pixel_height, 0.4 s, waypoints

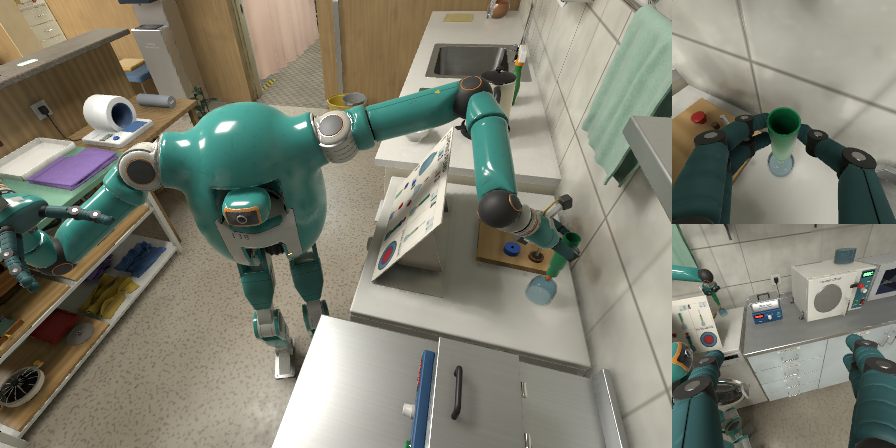R -492 405 389, 83 37 -41, -47 6 -88, 126, tips 0 -75 146, 12 74 147, -12 74 147. L 462 578 497, 81 58 11, 13 0 -99, 24, tips 0 21 145, 12 -20 146, -12 -20 146. Base. Camera 777, -5 70 72, 100 7 0

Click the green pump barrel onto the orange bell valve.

R067247372 L564245190501500501486t500474488i500521492m500521492 B500500500
